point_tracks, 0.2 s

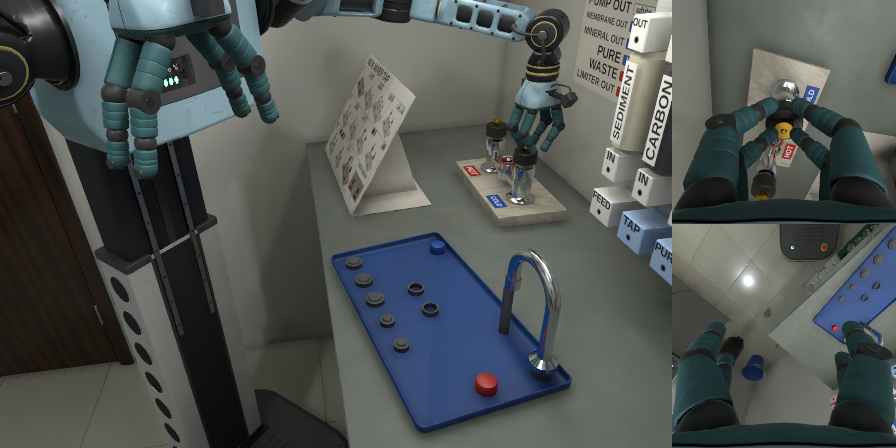R -116 -80 430, 7 86 51, 61 -44 66, 112, tips 19 -66 131, 19 66 131, -19 66 131, -19 -66 131. L 404 -165 1041, 8 85 52, -94 24 -25, 11, tips 19 14 131, 19 -13 131, -19 -14 131, -19 14 132. Base. Camera 586, -7 -86 -51
0: (162.2, -29.8, 0.368)
1: (129.2, 155.6, 0.386)
2: (253.0, 105.1, 0.473)
3: (0.019, -0.066, 0.131)
4: (0.019, 0.066, 0.131)
5: (-0.019, 0.066, 0.131)
6: (-0.019, -0.066, 0.131)
10: (539.7, 84.2, 0.979)
11: (525.7, 143.9, 1.037)
12: (538.6, 140.8, 1.045)
13: (0.019, 0.014, 0.131)
14: (0.019, -0.013, 0.131)
15: (-0.019, -0.014, 0.131)
16: (-0.019, 0.014, 0.132)
base: (0.000, 0.000, 0.000)

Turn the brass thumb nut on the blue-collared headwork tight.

0: (163.5, -29.8, 0.368)
1: (130.3, 155.6, 0.386)
2: (253.8, 105.1, 0.473)
10: (533.9, 86.5, 0.981)
11: (518.6, 144.5, 1.046)
12: (535.0, 144.9, 1.038)
14: (0.019, -0.014, 0.131)
15: (-0.019, -0.013, 0.132)
16: (-0.019, 0.016, 0.132)
